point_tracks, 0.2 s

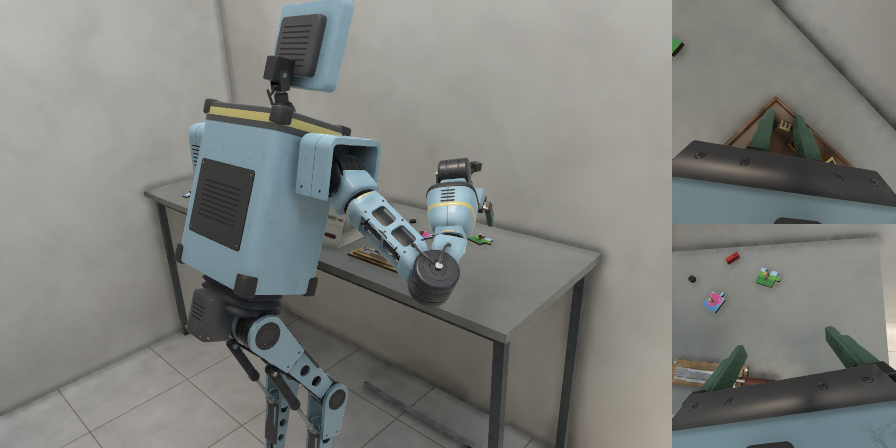R 366 -15 1433, 36 53 77, 86 13 -49, 110. L -200 -171 2319, 13 43 89, 99 -4 -12, 27. Base. Camera 701, -6 -93 -36
0: (460.0, 192.6, 1.341)
1: (444.9, 214.6, 1.466)
2: (491.3, 220.7, 1.401)
10: (284.5, 170.7, 2.212)
11: (295.5, 184.6, 2.316)
12: (285.1, 185.0, 2.322)
base: (0.000, 0.000, 0.000)

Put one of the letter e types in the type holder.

0: (460.0, 192.7, 1.341)
1: (444.9, 214.7, 1.466)
2: (491.3, 220.8, 1.401)
10: (284.6, 170.6, 2.211)
11: (293.4, 184.5, 2.316)
12: (287.3, 184.8, 2.320)
